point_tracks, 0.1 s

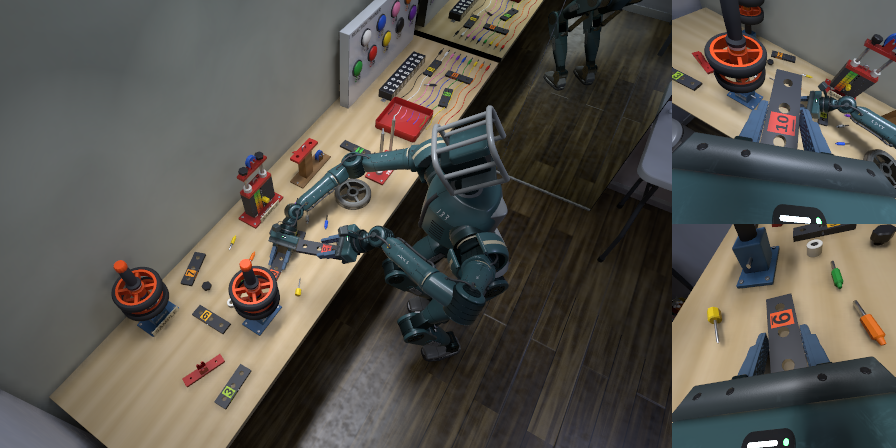R -220 152 1748, -29 96 -2, -93 -28 22, 44. L -39 76 1447, -81 17 56, 21 -80 56, 44. Base. Camera 1521, -1 -59 -81
0: (286.0, 233.0, 1.751)
1: (284.3, 265.9, 1.741)
2: (269.0, 260.9, 1.755)
10: (354.7, 241.5, 1.379)
11: (324.9, 238.9, 1.464)
12: (320.2, 255.9, 1.429)
base: (0.000, 0.000, 0.000)

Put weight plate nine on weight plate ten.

0: (285.7, 229.8, 1.734)
1: (282.5, 262.7, 1.725)
2: (269.5, 258.3, 1.737)
10: (355.0, 241.1, 1.378)
11: (324.8, 239.8, 1.460)
12: (320.9, 254.2, 1.430)
